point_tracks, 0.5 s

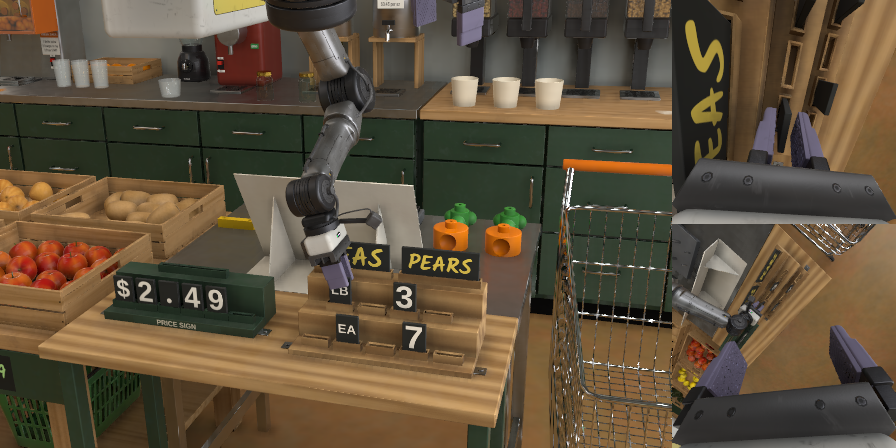R 163 -295 1175, 10 81 57, 53 45 -72, 94. L 8 105 1531, 32 92 23, -30 33 -89, 20. Camera 741, -3 -94 -34
0: (443.9, -58.7, 1.107)
1: (421.9, 14.0, 1.217)
2: (470.3, 34.3, 1.134)
10: (318.9, 220.5, 1.503)
11: (336.0, 281.8, 1.513)
12: (342.2, 273.6, 1.549)

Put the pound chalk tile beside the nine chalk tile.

0: (443.9, -58.7, 1.107)
1: (421.9, 13.9, 1.217)
2: (470.3, 34.3, 1.134)
10: (318.9, 227.5, 1.508)
11: (335.9, 288.6, 1.517)
12: (342.1, 280.3, 1.553)
